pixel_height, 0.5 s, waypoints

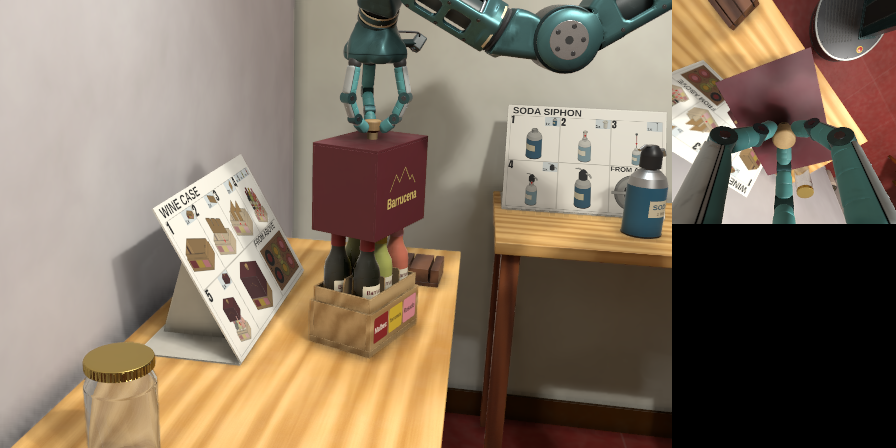R 62 182 1182, 1 100 0, 16 0 -99, 20, tips 0 -18 151, 16 9 151, -16 9 151. Base. Camera 537, 1 28 96, 100 -2 0

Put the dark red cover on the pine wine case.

R370165287500500500486t500519490i477485485m523485485 B500500500
